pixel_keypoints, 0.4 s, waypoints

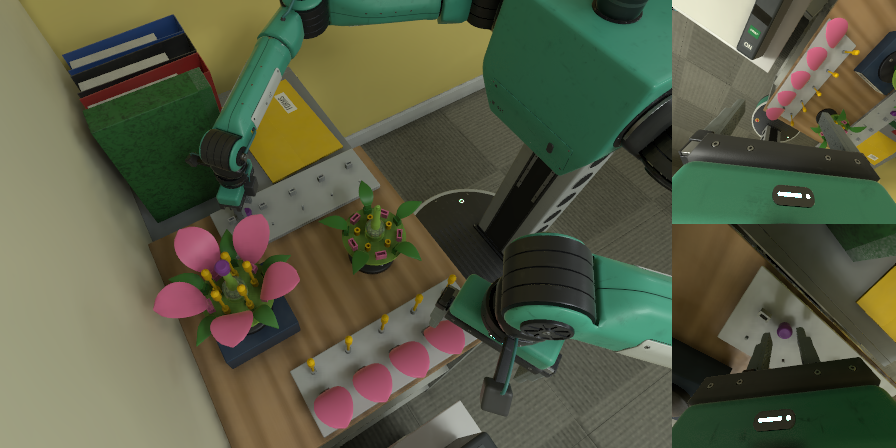R -217 -40 1019, 1 50 87, 16 -86 49, 37. L 183 155 552, 1 49 87, -82 -50 29, 110. Base. Camera 1716, -1 -50 -87

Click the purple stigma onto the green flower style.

R399431507 L673636500 B500500500
